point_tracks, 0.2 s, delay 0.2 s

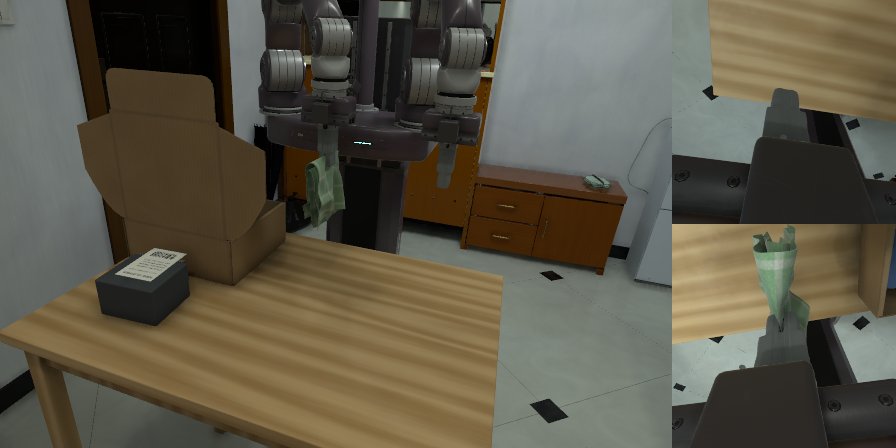R -17 -130 899, -4 91 41, -93 -18 31, 2. L 198 -81 827, -4 92 40, -93 -18 32, 0. Base. Camera 510, 4 -91 -41
0: (328.3, 96.3, 0.850)
1: (331.5, 158.8, 0.896)
2: (321.1, 157.3, 0.903)
10: (452.2, 112.7, 0.779)
11: (437.4, 178.2, 0.830)
12: (448.3, 179.8, 0.824)
base: (0.000, 0.000, 0.000)

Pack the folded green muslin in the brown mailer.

0: (328.2, 96.0, 0.851)
1: (331.0, 158.4, 0.897)
2: (321.4, 157.0, 0.903)
10: (451.9, 112.3, 0.780)
11: (437.1, 177.7, 0.831)
12: (448.1, 179.3, 0.825)
base: (-0.049, -0.034, -0.001)
